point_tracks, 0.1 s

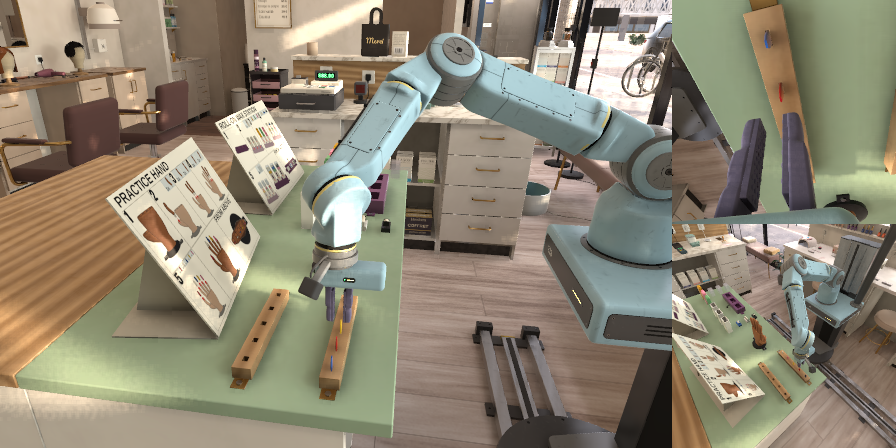R -3 141 730, -1 95 32, -99 -6 14, 14. Base. Camera 514, 0 -92 -40
0: (334.5, 241.3, 0.691)
1: (344.1, 312.6, 0.727)
2: (322.8, 310.6, 0.732)
base: (0.000, 0.000, 0.000)

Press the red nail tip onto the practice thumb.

0: (334.8, 251.1, 0.697)
1: (344.3, 321.4, 0.732)
2: (323.1, 319.4, 0.737)
